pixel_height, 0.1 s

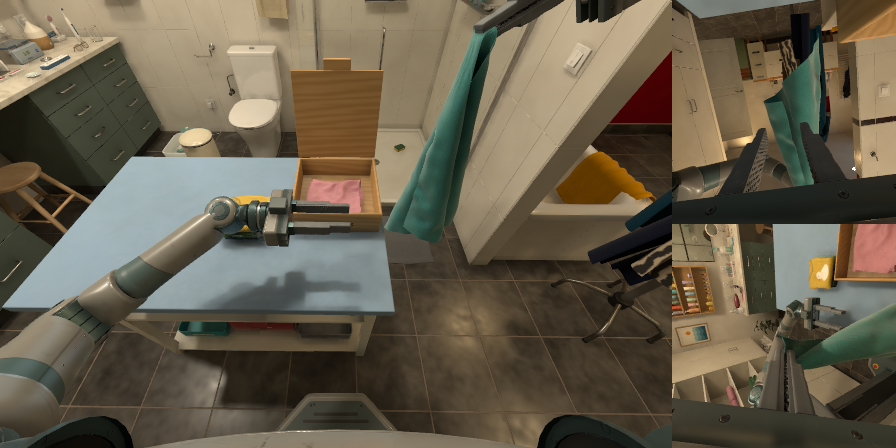R 204 98 422, -85 50 -14, 52 84 -18, 2. L 18 429 377, 100 3 1, -1 0 100, 45. Base. Head 0 50. Camera 637, 0 77 64, 100 0 0

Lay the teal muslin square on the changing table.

R488028539500500500501 L354216205500509500497 B500500500
